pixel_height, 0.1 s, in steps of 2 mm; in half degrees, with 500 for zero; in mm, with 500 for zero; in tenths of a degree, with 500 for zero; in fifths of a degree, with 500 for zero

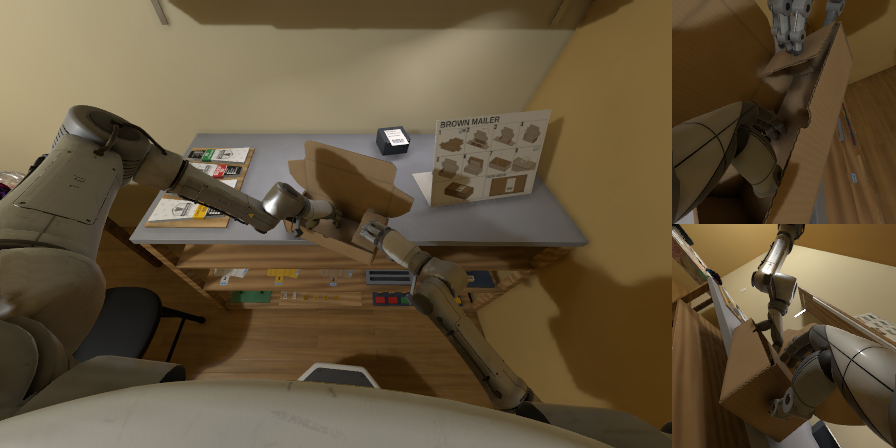R 113 598 391, -30 68 66, -68 -64 35, 62, tips 12 12 134, 25 91 136, 6 89 135, -11 89 131. L -43 654 476, -3 99 11, -90 2 -43, 79, tips 11 -4 134, 26 -100 135, 6 -98 135, -12 -99 131. Base. Head 5 53. Camera 1492, 0 80 60, 100 0 0

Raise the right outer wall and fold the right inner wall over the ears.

R371241443489497487495t501504500i500501500m500495500r500496500 L322229415500499502499t500499500i498501500m500500500r500500500 B500500500 E501500
